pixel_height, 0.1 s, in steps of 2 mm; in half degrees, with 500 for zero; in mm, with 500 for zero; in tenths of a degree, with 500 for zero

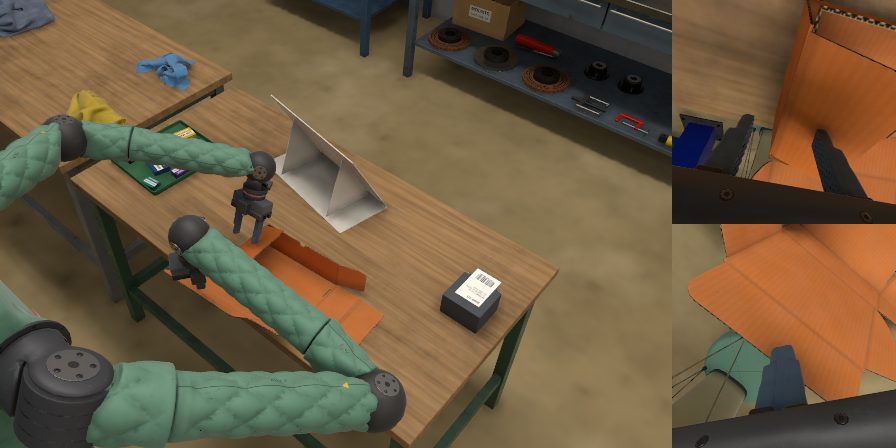R -306 1194 980, -6 98 20, 97 1 24, 0. L -245 1356 1293, -23 91 -34, 80 -2 -60, 58. Base. Camera 2251, 1 71 70, 100 -1 0

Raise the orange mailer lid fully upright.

R185293527502508501501 L245234446500500501500 B500500500
